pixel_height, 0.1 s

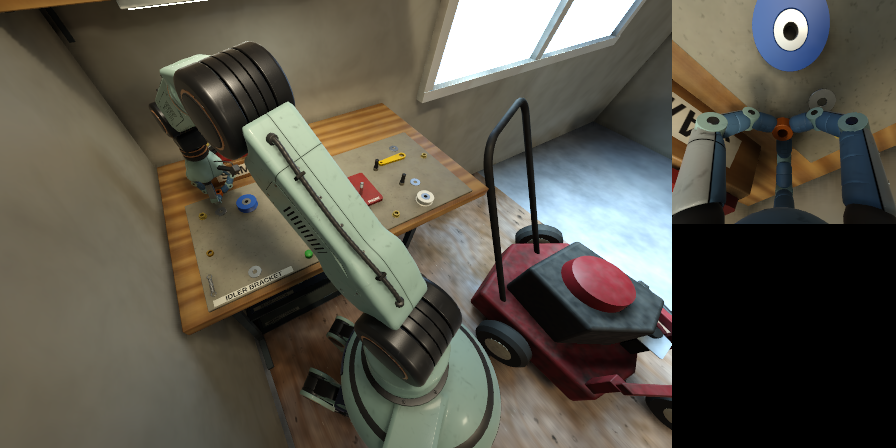R -343 547 516, 0 100 1, -67 0 -74, 16, tips 0 -17 131, 14 7 132, -13 8 132. Base. Camera 574, 0 80 60, 100 0 0

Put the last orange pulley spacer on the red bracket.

R231191040499503499485t500507495i489494492m511494492 B500500500
